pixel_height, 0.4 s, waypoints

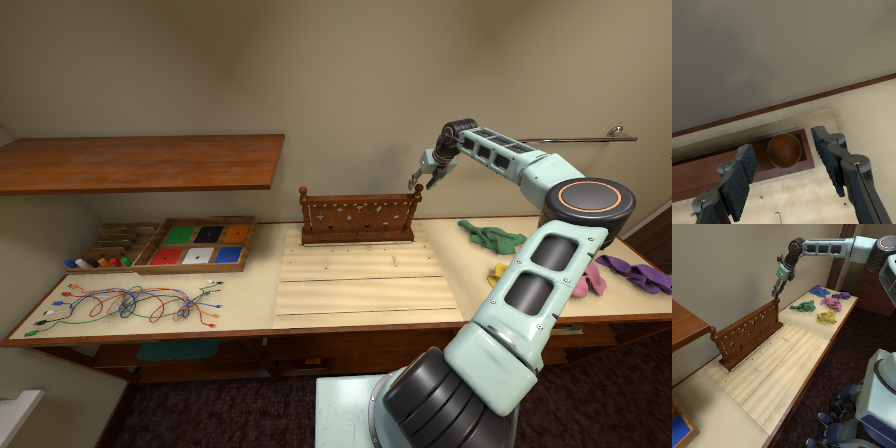R 330 508 726, -2 91 42, 100 0 4, 60. Base. Camera 814, 0 70 71, 100 0 0

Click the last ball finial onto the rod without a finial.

R425182332
